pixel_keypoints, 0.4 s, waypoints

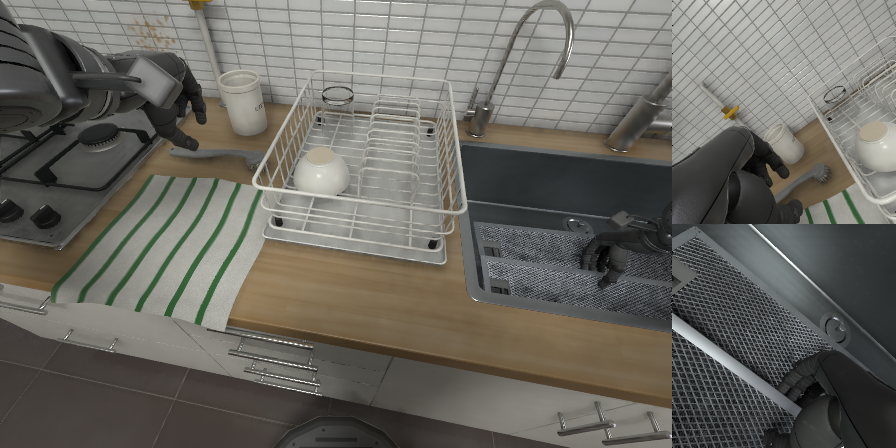R 579 113 663, -6 88 47, 14 -46 87, 40, tips 15 21 124, 21 76 126, 4 76 125, -12 74 121, -27 75 110. L -189 -127 398, 5 34 94, -13 93 -33, 14, tips 15 -26 124, 15 -67 125, 7 -43 74, -10 -40 66, -22 -40 59. Base. Head 0 45. Camera 612, 0 -65 -76

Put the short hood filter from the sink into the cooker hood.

R787504494766584504753566484t500500500i500492499m501493499r500498500l500500500 L297237499354375497363339501t500500500i499500500m500501499r500500500l500500500 B500500500
